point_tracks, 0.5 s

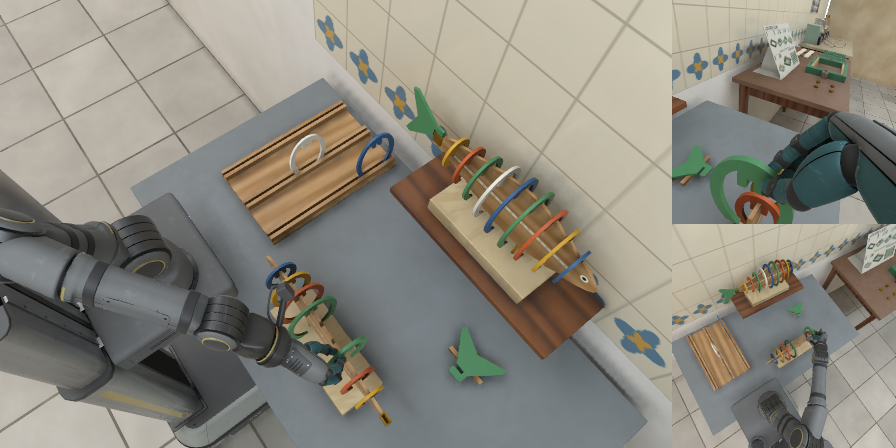R 1 221 819, 49 7 87, 58 71 -38, 2, tips 13 31 104, 17 46 106, 3 46 105. Base. Camera 1145, -1 -43 -90
0: (295.3, 369.3, 0.715)
1: (331.6, 350.3, 0.824)
2: (339.4, 361.3, 0.815)
3: (0.013, 0.031, 0.104)
4: (0.017, 0.046, 0.106)
5: (0.003, 0.046, 0.105)
base: (0.000, 0.000, 0.000)

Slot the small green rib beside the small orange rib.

0: (299.0, 377.2, 0.790)
1: (332.6, 359.3, 0.898)
2: (339.0, 368.4, 0.890)
3: (0.013, 0.037, 0.103)
4: (0.017, 0.041, 0.103)
5: (0.003, 0.044, 0.104)
